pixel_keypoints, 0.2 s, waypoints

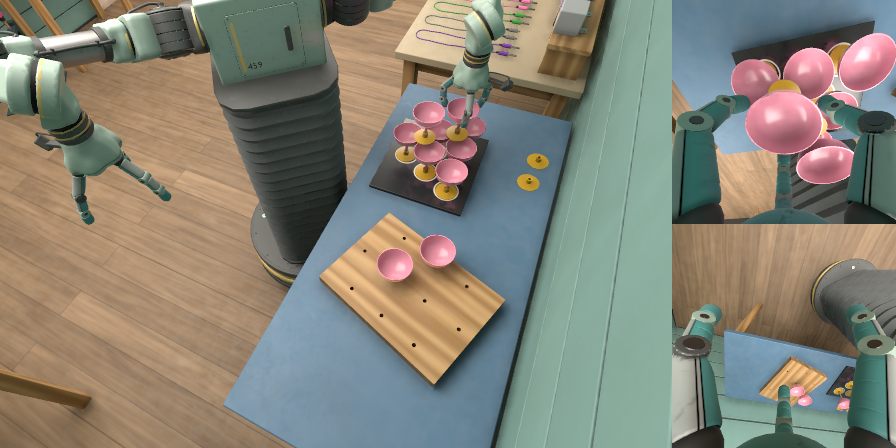R -402 -65 751, 8 54 84, 66 -66 36, 142, tips 0 -82 147, 71 41 147, -71 41 147. L 345 -311 1064, 8 53 85, -12 85 -52, 86, tips 0 51 147, 44 -25 147, -44 -26 146. Base. Camera 952, -8 -54 -84

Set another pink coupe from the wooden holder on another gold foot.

R253382500 L635272500626350498624306502t500502500i502499500m498499500 B500500500
